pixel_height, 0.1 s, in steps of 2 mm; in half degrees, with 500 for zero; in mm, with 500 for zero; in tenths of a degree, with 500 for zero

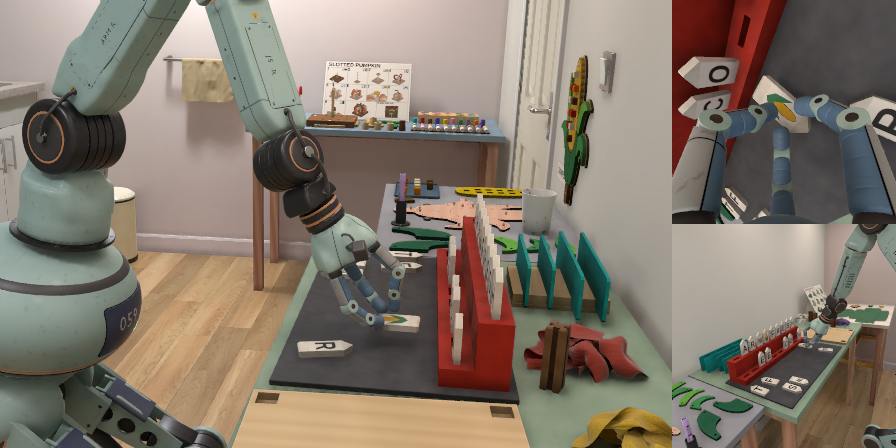R 77 409 1001, 54 84 -1, -82 54 19, 22, tips 0 -16 145, 20 8 147, -19 8 147. Base. Camera 1204, 1 27 96, 100 -2 0

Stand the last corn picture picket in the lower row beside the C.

R387295405525529493485t500500500i491498497m509498497 B500500500
